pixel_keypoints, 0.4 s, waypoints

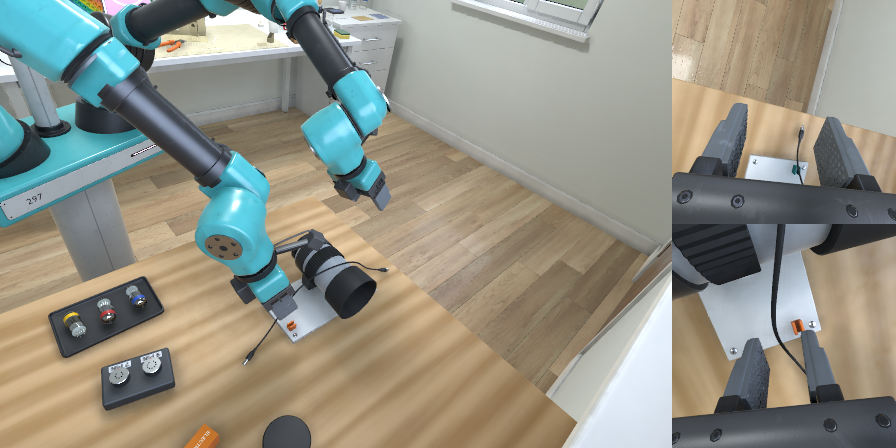R -97 134 652, 26 69 68, 54 48 -69, 31. L 71 -59 790, 43 50 75, 72 31 -62, 60. Camera 599, 13 -76 -64

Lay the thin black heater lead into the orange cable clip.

R423564531444613524456637531 L509404499548464500518450500
